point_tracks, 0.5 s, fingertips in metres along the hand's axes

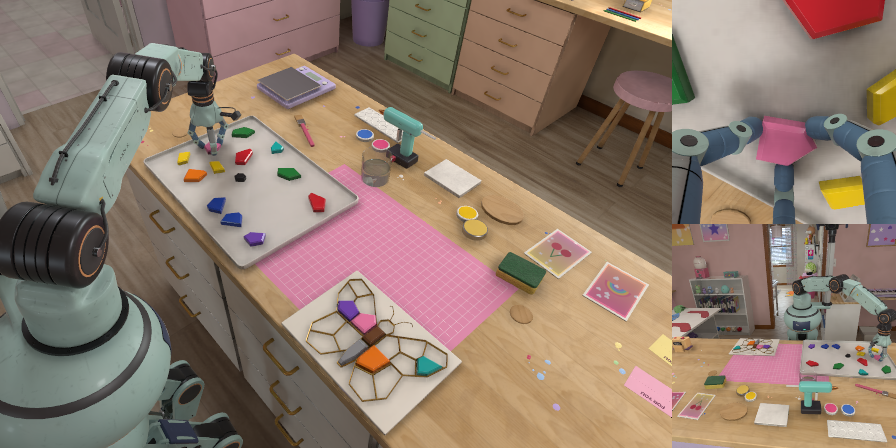R -371 -235 1444, -3 70 71, -63 54 -56, 41, tips 0 -28 147, 25 14 147, -25 15 146. Base. Camera 891, 2 -70 -71
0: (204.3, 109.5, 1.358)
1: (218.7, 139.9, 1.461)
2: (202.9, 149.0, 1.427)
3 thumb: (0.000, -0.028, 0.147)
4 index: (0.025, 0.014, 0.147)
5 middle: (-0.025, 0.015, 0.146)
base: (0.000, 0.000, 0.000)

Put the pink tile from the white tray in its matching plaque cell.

0: (204.9, 103.5, 1.331)
1: (218.3, 136.2, 1.428)
2: (205.3, 142.7, 1.404)
3 thumb: (0.000, -0.019, 0.144)
4 index: (0.014, 0.008, 0.142)
5 middle: (-0.016, 0.009, 0.143)
